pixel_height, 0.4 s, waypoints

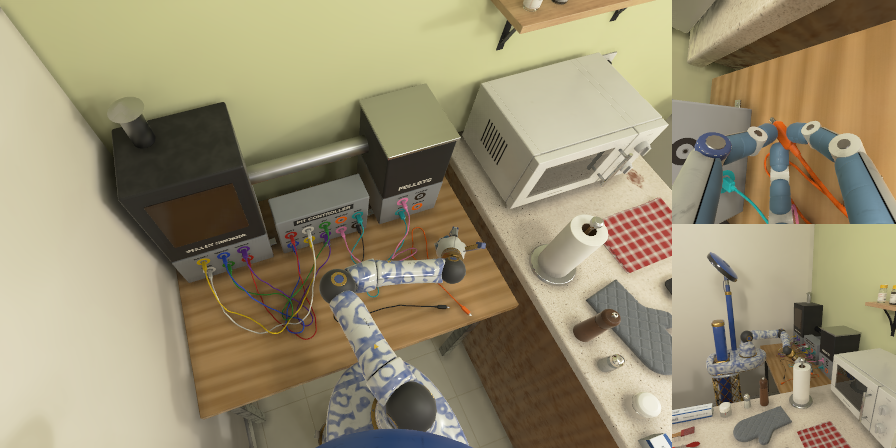R 363 1247 646, 23 65 73, -19 76 -62, 10, tips 0 -16 147, 12 5 147, -11 1 145. Base. Camera 1335, -1 87 49, 100 1 0

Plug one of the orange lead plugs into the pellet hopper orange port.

R433226076501447502490t500499500i483495491m514501494 B500500500
